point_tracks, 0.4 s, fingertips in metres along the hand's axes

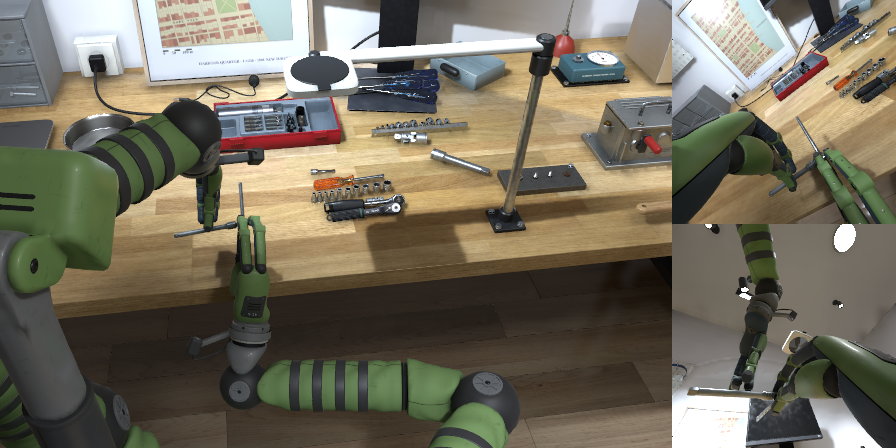R -149 6 1088, -13 -85 51, 36 -52 -78, 5, tips 15 32 146, 23 54 144, 6 50 144. L -203 -9 1063, -9 78 63, 16 63 -76, 2, tips 15 -32 146, 24 -49 144, 6 -48 144. Camera 1628, 0 -75 -66
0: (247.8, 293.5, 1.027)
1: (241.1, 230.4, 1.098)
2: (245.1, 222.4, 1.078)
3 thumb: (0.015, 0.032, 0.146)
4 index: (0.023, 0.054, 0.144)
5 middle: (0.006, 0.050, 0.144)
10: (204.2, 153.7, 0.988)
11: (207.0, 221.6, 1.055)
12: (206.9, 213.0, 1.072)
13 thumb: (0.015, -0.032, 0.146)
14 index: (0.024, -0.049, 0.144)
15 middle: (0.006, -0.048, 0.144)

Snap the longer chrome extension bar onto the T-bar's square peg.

0: (247.7, 293.5, 1.027)
1: (241.5, 229.5, 1.095)
2: (244.7, 223.2, 1.080)
3 thumb: (0.019, 0.044, 0.145)
4 index: (0.021, 0.040, 0.138)
10: (160.9, 160.8, 0.983)
11: (166.4, 228.3, 1.050)
12: (166.9, 220.3, 1.066)
13 thumb: (0.015, -0.037, 0.146)
14 index: (0.023, -0.045, 0.144)
15 middle: (0.006, -0.044, 0.143)
